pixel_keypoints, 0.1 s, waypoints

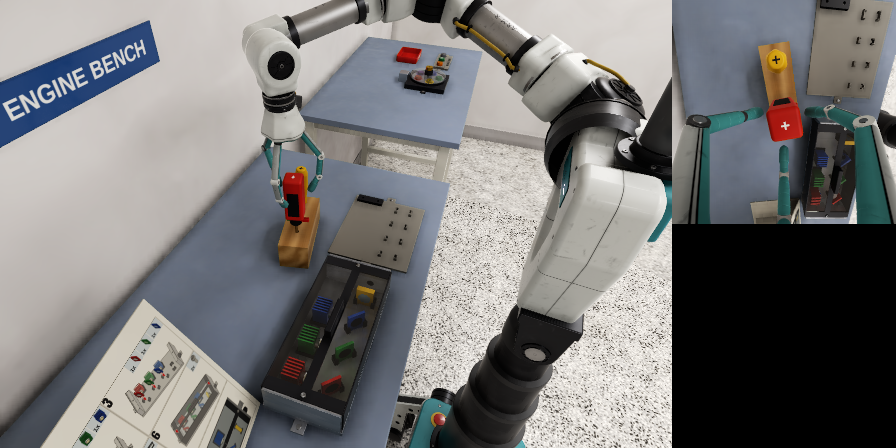R -97 -72 912, 3 72 69, 70 48 -53, 70, tips 0 -41 200, 36 21 199, -36 21 199. Base. Camera 741, 2 -75 -66

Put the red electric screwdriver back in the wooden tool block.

R456344450449408454475433455t500500500i500500500m500500500 B500499500
